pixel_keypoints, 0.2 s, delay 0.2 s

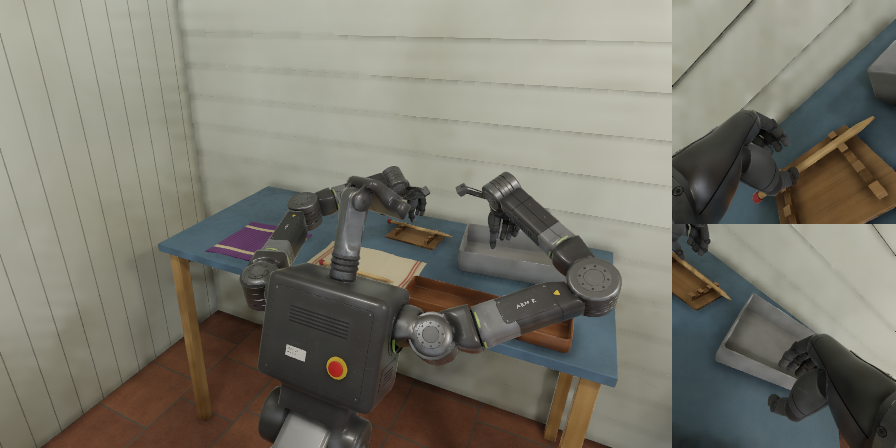R 446 43 1287, 3 88 47, 51 -42 75, 41, tips 15 19 124, 21 75 125, 4 75 125, -12 76 122, -27 78 109. L 286 -30 1636, 13 82 56, -60 52 -61, 32, tips 15 -23 124, 21 -70 125, 4 -70 125, -13 -71 121, -28 -72 109. Base. Camera 1570, 0 -91 -42

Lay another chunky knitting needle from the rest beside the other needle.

R663464500654530497660513502t500500500i500500500m500500500r500500500l500500500 L579444503577491505582482501t500500500m500500500r500500500l500500500 B500500500
